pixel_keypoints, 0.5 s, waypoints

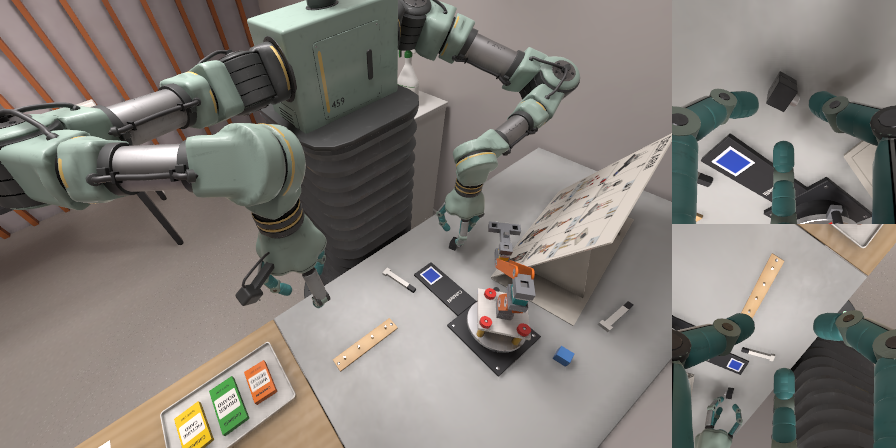R -47 98 485, 14 68 72, -56 -54 63, 50, tips 0 -33 146, 29 16 146, -29 17 146. L 333 20 825, 14 68 72, 93 -34 14, 43, tips 0 29 147, 26 -15 146, -26 -15 147. Base. Camera 725, -14 -68 -72

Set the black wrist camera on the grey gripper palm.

R451517500482615497459568503t500500500i500500500m501499500 L625480541627520536610529538t500495500i496502500m504503500 B500500500
